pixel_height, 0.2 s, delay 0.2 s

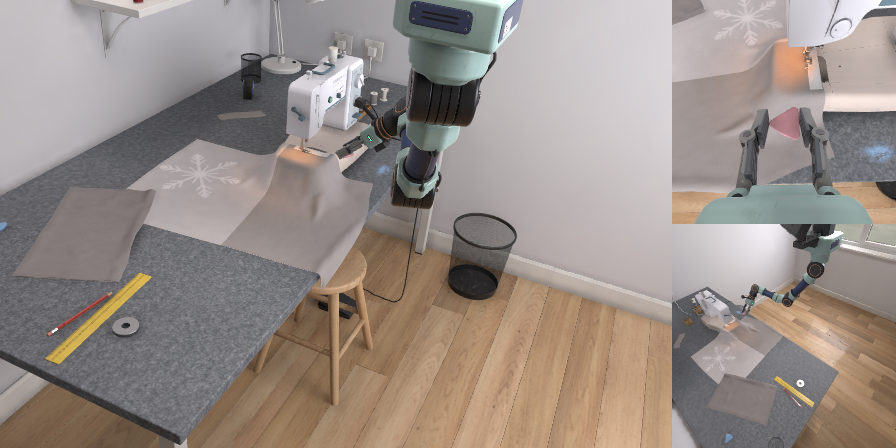R 90 821 1643, -67 67 32, 43 0 90, 40. Base. Camera 969, 4 55 84, 100 -8 0

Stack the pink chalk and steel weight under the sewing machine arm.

R345149148500500500499 B525403500
